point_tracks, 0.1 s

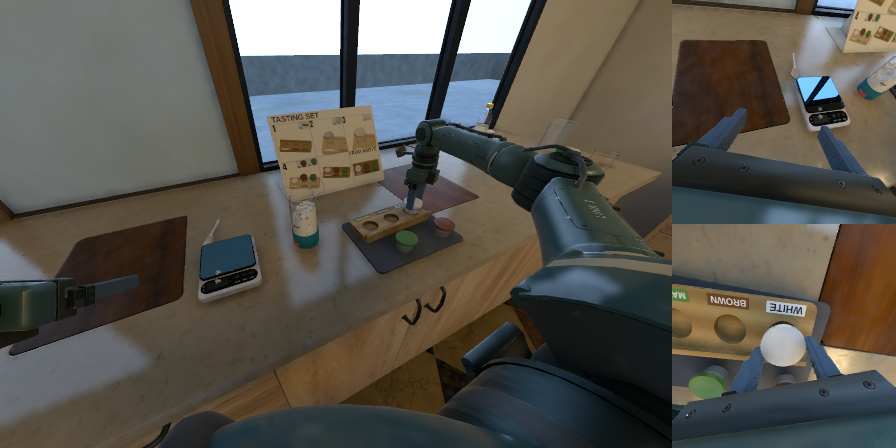R 249 -72 707, 2 78 62, 65 -48 59, 57. L -383 95 354, -3 3 100, 100 -3 3, 100. Base. Camera 446, 0 -79 -62
0: (422.3, 164.1, 0.632)
1: (408.1, 205.5, 0.684)
2: (419.1, 195.2, 0.729)
10: (-28.8, 310.1, 0.234)
11: (131.3, 281.7, 0.356)
12: (53.3, 284.1, 0.352)
base: (0.000, 0.000, 0.000)

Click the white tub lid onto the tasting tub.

0: (421.9, 165.6, 0.635)
1: (408.6, 206.0, 0.690)
2: (418.1, 197.0, 0.729)
10: (-28.5, 310.2, 0.234)
11: (131.4, 281.8, 0.356)
12: (53.4, 284.2, 0.352)
